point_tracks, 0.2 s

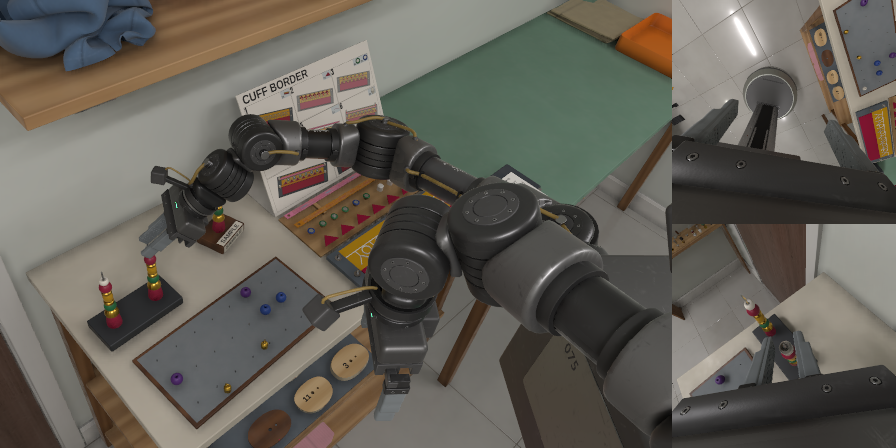R -347 38 1116, -75 59 31, -31 -72 62, 25. L 48 162 702, -12 68 73, -9 -74 67, 110. Base. Camera 1060, 12 -68 -73
0: (191.2, 204.8, 1.080)
1: (148.7, 252.6, 1.102)
2: (145.9, 234.6, 1.131)
10: (396.0, 302.1, 0.615)
11: (369.1, 315.2, 0.746)
12: (384.4, 415.1, 0.659)
base: (0.000, 0.000, 0.000)

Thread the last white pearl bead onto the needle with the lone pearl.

0: (201.4, 201.5, 1.082)
1: (158.8, 249.3, 1.104)
2: (155.7, 231.4, 1.133)
10: (395.7, 302.1, 0.615)
11: (368.9, 315.3, 0.746)
12: (384.2, 415.2, 0.659)
